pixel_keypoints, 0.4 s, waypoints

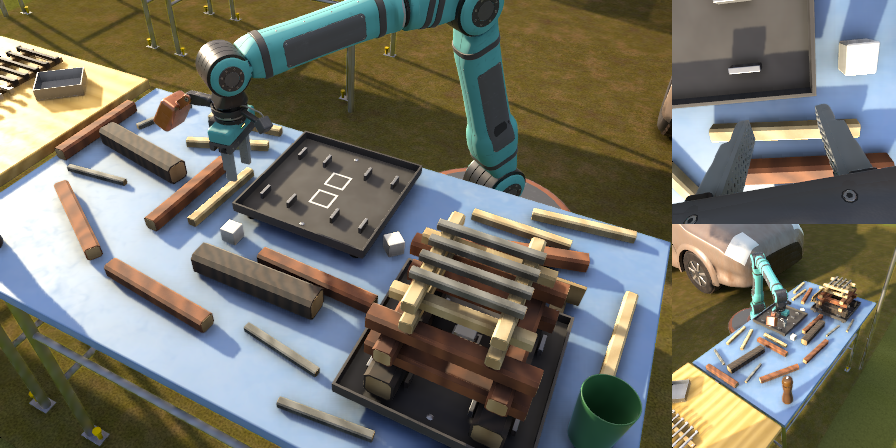R -203 -120 1207, 1 73 68, -35 64 -68, 52. Base. Camera 849, -1 -73 -68

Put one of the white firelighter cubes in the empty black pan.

R383400470403458470379486474
